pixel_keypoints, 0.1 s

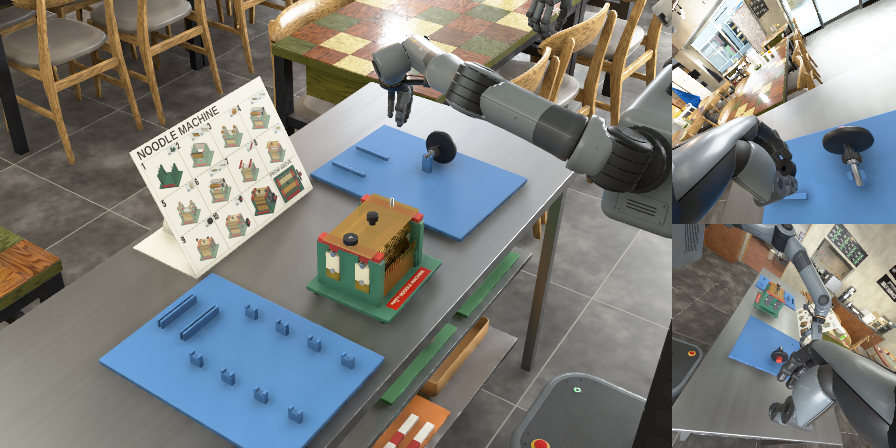R 535 -486 2125, 1 80 59, -82 35 -46, 31, tips 17 23 123, 26 70 125, 6 70 125, -15 70 121. L 163 -265 2115, 0 81 59, -23 58 -79, 20, tips 16 -27 123, 25 -64 124, 6 -63 124, -14 -58 121. Base. Camera 1172, 0 -81 -59

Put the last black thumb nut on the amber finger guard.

R719149505t500500500i500500500m500500500r500500500 L566272500564342503565335497t503477493i499515495m500508497r500499500 B500500500
